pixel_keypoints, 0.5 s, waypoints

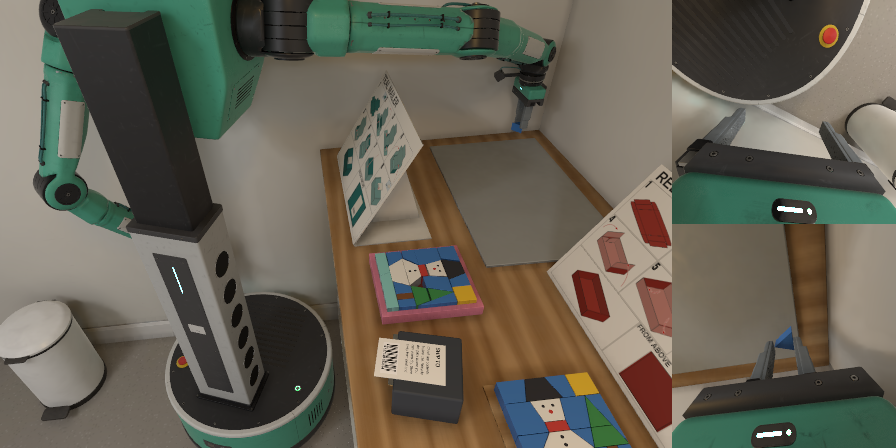R 562 -311 1358, 5 78 63, -8 -63 78, 28. L -521 213 1554, 5 78 63, -91 30 -30, 110. Base. Camera 1593, -5 -77 -63

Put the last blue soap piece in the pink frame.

R678319391668385399668375396 L341552500 B500500500
